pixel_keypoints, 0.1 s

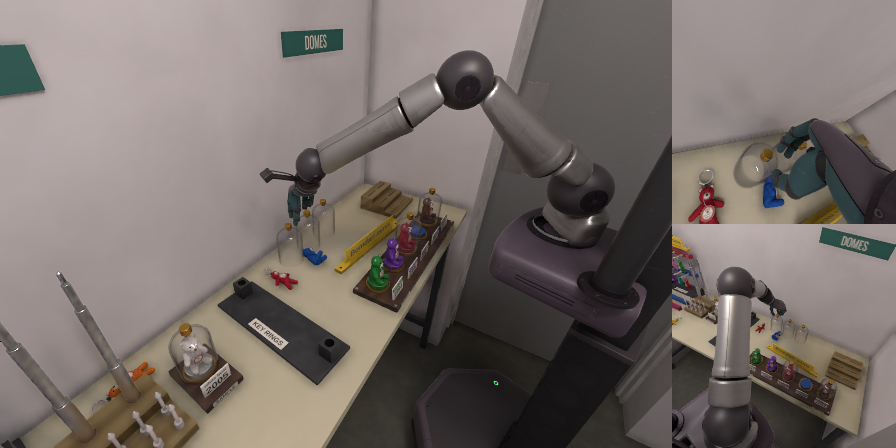R -119 -18 940, -12 85 51, -23 -52 82, 25, tips 15 29 123, 23 69 125, 6 68 124, -10 40 65, -21 39 59. Base. Camera 1499, 0 -84 -54

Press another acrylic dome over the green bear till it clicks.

R455432514454495508450482514t500496501i500500501m500502501r500500501l500500501
